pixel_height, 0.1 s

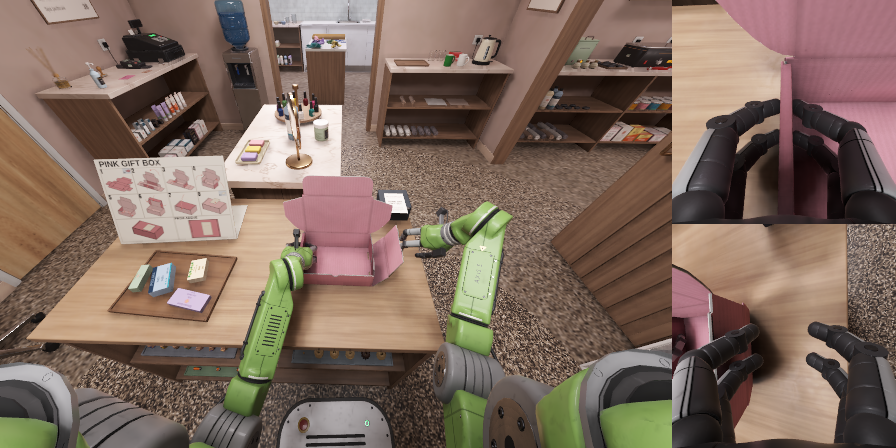R 238 567 437, -36 84 40, 91 41 -4, 48, tips 18 -32 146, 18 32 146, -18 32 147, -18 -32 146. L -115 622 465, 1 64 77, 100 5 -5, 6, tips 19 13 146, 18 -9 145, -18 -7 146, -18 14 144. Base. Camera 658, 0 73 69, 100 0 0

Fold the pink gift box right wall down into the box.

R401242108500500504499t500499500i500500500m500500500r500500500 L302251025504499500494t500495498i499506498m499510496r499497498 B500500500
